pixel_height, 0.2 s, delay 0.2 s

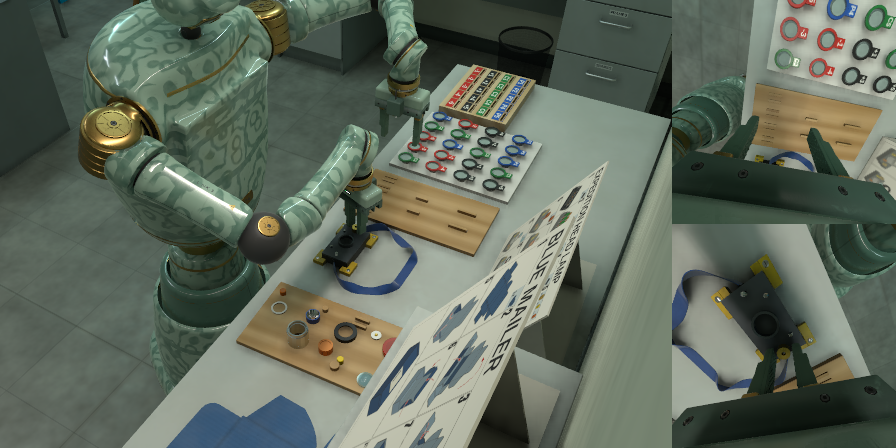R 28 1006 1085, 0 100 0, -66 0 75, 24. L 131 897 1264, 0 100 0, 86 0 -50, 68. Base. Camera 1049, -1 68 73, 100 2 0

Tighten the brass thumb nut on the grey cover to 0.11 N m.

R355224042500410500485 L399134152 B500500500
